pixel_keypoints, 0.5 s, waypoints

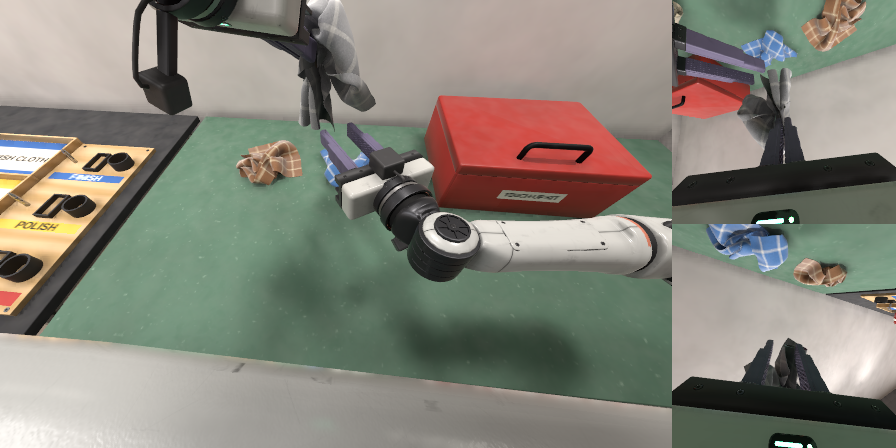R 6 -154 411, -43 -70 58, -90 35 -25, 40. L -43 -237 319, 31 -33 89, -93 -30 21, 4. Base. Head 6 54. Camera 1269, 0 -58 -81

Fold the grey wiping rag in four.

R538426500 L414175458465240471477243474 B500500500
